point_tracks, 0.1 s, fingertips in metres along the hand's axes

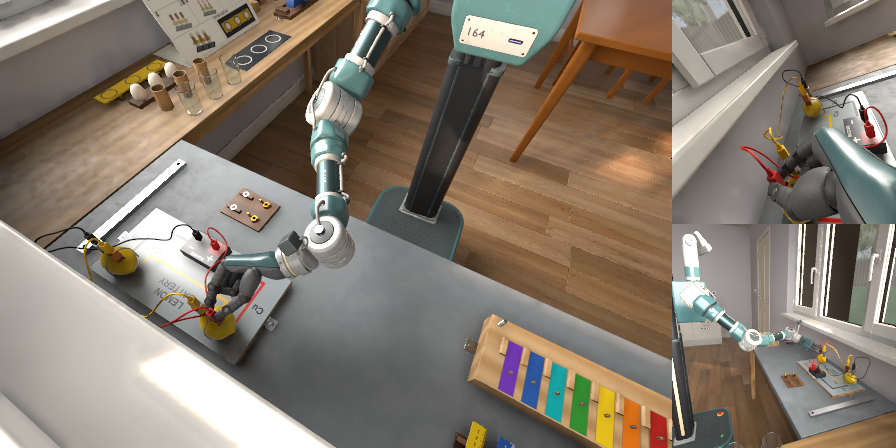R -198 148 526, -50 86 -4, -83 -47 29, 0, tips 20 40 124, 17 60 126, 7 45 63, -10 43 56, -22 42 51. Base. Camera 636, 1 -56 -83
0: (254.0, 248.8, 0.532)
1: (221.8, 313.8, 0.523)
2: (213.3, 307.3, 0.529)
3 thumb: (0.020, 0.040, 0.124)
4 index: (0.017, 0.060, 0.126)
5 middle: (0.007, 0.045, 0.063)
6 ring: (-0.010, 0.043, 0.056)
7 little: (-0.022, 0.042, 0.051)
base: (0.000, 0.000, 0.000)

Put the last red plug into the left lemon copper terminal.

0: (252.1, 247.9, 0.532)
1: (219.9, 312.8, 0.524)
2: (211.4, 306.3, 0.530)
3 thumb: (0.019, 0.040, 0.124)
4 index: (0.017, 0.059, 0.126)
5 middle: (0.007, 0.045, 0.062)
6 ring: (-0.011, 0.042, 0.056)
7 little: (-0.021, 0.042, 0.051)
base: (0.000, 0.000, 0.001)
